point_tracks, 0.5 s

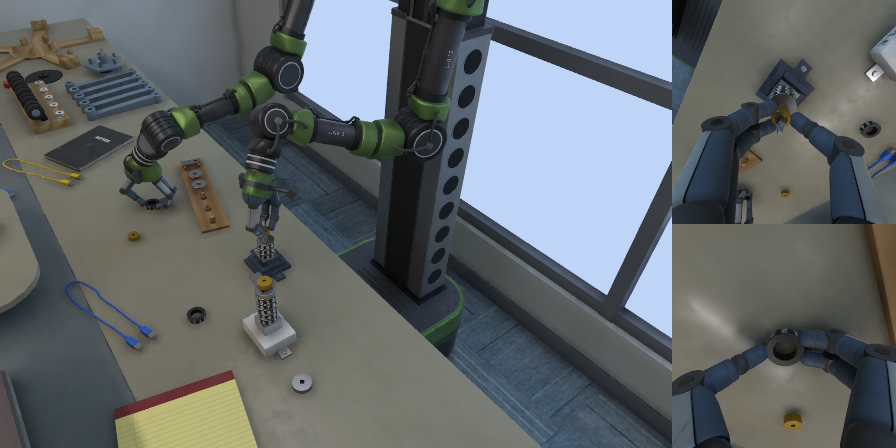R -481 -47 1394, -1 78 63, 100 5 -4, 30, tips 0 -24 130, 12 23 131, -12 23 130. L -158 9 1157, -1 76 65, -35 61 -71, 13, tips 0 15 145, 12 -16 146, -12 -15 146. Base. Camera 848, 1 -78 -63
0: (141.5, 166.3, 1.318)
1: (141.9, 204.5, 1.395)
2: (160.8, 205.5, 1.393)
3: (0.000, -0.024, 0.130)
4: (0.012, 0.023, 0.131)
5: (-0.012, 0.023, 0.130)
10: (257.8, 182.5, 1.079)
11: (259.0, 231.9, 1.145)
12: (265.7, 222.6, 1.169)
13: (0.000, 0.015, 0.145)
14: (0.012, -0.016, 0.146)
15: (-0.012, -0.015, 0.146)
base: (0.000, 0.000, 0.000)

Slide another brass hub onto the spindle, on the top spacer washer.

0: (141.5, 166.4, 1.319)
1: (144.7, 204.8, 1.395)
2: (158.1, 205.5, 1.393)
3: (0.000, -0.019, 0.127)
4: (0.012, 0.018, 0.129)
5: (-0.012, 0.019, 0.129)
10: (258.7, 189.7, 1.090)
11: (261.1, 236.3, 1.161)
12: (265.2, 230.7, 1.175)
13: (0.000, 0.009, 0.143)
14: (0.012, -0.012, 0.145)
15: (-0.012, -0.008, 0.143)
